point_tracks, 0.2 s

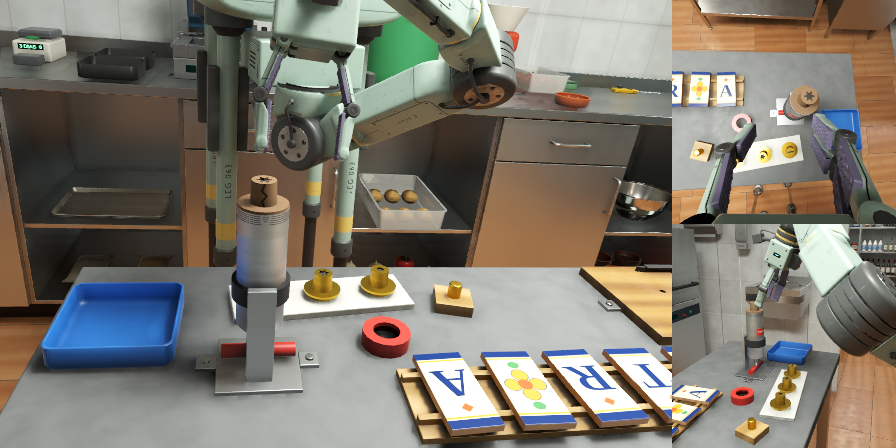R -34 -86 540, -10 100 0, -98 -9 -18, 69. Camera 386, 9 -91 -41
0: (313.1, 23.2, 0.540)
1: (344.4, 144.9, 0.548)
2: (258.0, 134.2, 0.532)

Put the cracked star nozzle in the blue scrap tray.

0: (290.8, 18.5, 0.526)
1: (324.1, 140.8, 0.517)
2: (232.6, 131.1, 0.513)
